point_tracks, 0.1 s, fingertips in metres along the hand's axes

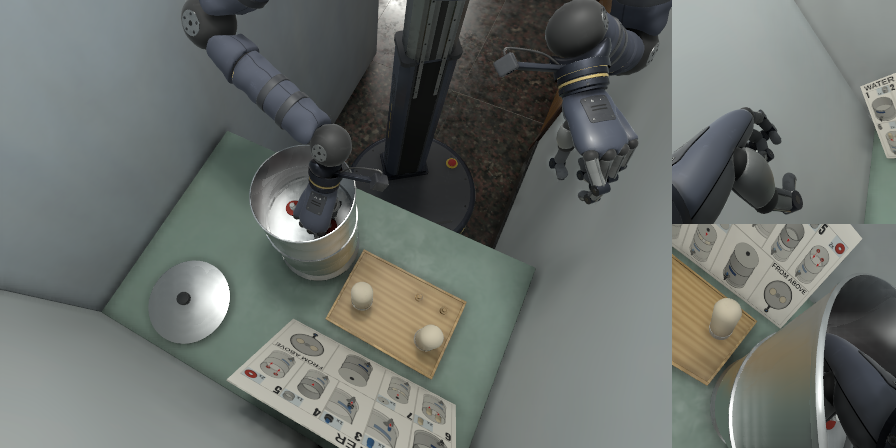R -17 3 863, 13 20 97, -44 89 -13, 22, tips 17 21 106, 17 71 108, 6 45 64, -10 41 57, -22 41 52. L 347 -49 586, 13 76 63, -9 -63 77, 25, tips 17 -19 107, 16 -75 108, 6 -44 74, -10 -40 66, -21 -39 59. Base. Camera 995, -6 -34 -94
0: (317.9, 211.4, 0.747)
1: (331.6, 215.7, 0.866)
2: (323.1, 232.8, 0.861)
3 thumb: (0.017, 0.021, 0.106)
4 index: (0.017, 0.071, 0.108)
5 middle: (0.006, 0.045, 0.064)
6 ring: (-0.010, 0.041, 0.057)
7 little: (-0.022, 0.041, 0.052)
10: (594.0, 113.0, 0.510)
11: (562.5, 181.1, 0.603)
12: (579.5, 198.4, 0.568)
13 thumb: (0.017, -0.019, 0.107)
14 index: (0.016, -0.075, 0.108)
15 middle: (0.006, -0.044, 0.074)
16 ring: (-0.010, -0.040, 0.066)
17 little: (-0.021, -0.039, 0.059)
base: (0.000, 0.000, 0.000)

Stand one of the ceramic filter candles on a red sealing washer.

0: (318.0, 211.3, 0.747)
1: (332.1, 214.8, 0.866)
2: (322.6, 233.8, 0.860)
3 thumb: (0.017, 0.018, 0.106)
4 index: (0.016, 0.075, 0.108)
5 middle: (0.006, 0.044, 0.070)
6 ring: (-0.010, 0.040, 0.062)
7 little: (-0.021, 0.039, 0.054)
10: (594.0, 112.9, 0.510)
11: (562.6, 181.2, 0.603)
12: (579.5, 198.4, 0.568)
17 little: (-0.022, -0.040, 0.059)
